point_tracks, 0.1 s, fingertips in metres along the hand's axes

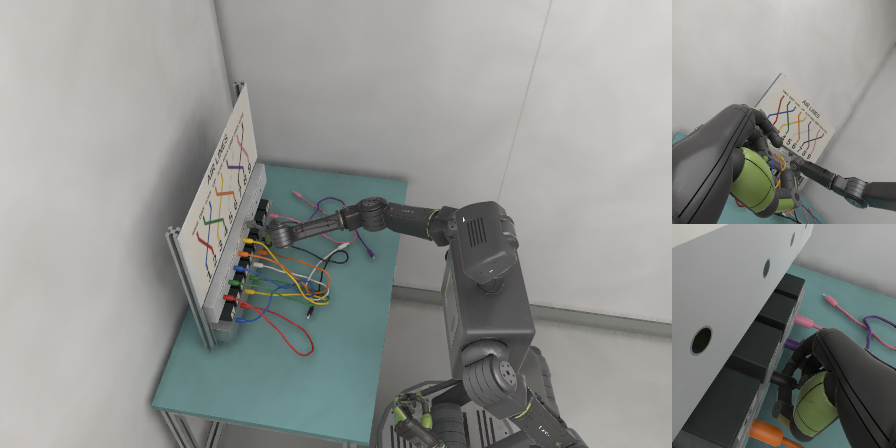R -238 61 2176, -39 54 74, 18 -75 64, 1, tips 16 36 105, 18 58 108, 6 45 62, -10 43 56, -22 42 51. L 185 423 1592, -8 -82 57, 87 22 43, 17, tips 17 -25 106, 17 -69 108, 6 -44 75, -10 -40 66, -21 -39 59. Base. Camera 1746, -2 -64 -77
0: (277.0, 221.7, 2.087)
1: (264.9, 243.1, 2.170)
2: (266.4, 238.4, 2.183)
3 thumb: (0.016, 0.036, 0.105)
4 index: (0.018, 0.058, 0.108)
5 middle: (0.006, 0.045, 0.062)
6 ring: (-0.010, 0.043, 0.056)
7 little: (-0.022, 0.042, 0.051)
10: (416.1, 440.4, 1.523)
11: (414.8, 392.7, 1.600)
12: (402.7, 391.2, 1.584)
13 thumb: (0.017, -0.025, 0.106)
14 index: (0.017, -0.069, 0.108)
15 middle: (0.006, -0.044, 0.075)
16 ring: (-0.010, -0.040, 0.066)
17 little: (-0.021, -0.039, 0.059)
base: (0.000, 0.000, 0.000)

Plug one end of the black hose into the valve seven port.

0: (278.0, 222.0, 2.089)
1: (265.3, 243.1, 2.171)
2: (266.7, 238.6, 2.184)
3 thumb: (0.021, 0.057, 0.090)
4 index: (0.024, 0.034, 0.090)
6 ring: (-0.010, 0.044, 0.055)
10: (415.9, 440.4, 1.524)
11: (414.6, 392.7, 1.600)
12: (402.5, 391.2, 1.584)
13 thumb: (0.017, -0.024, 0.106)
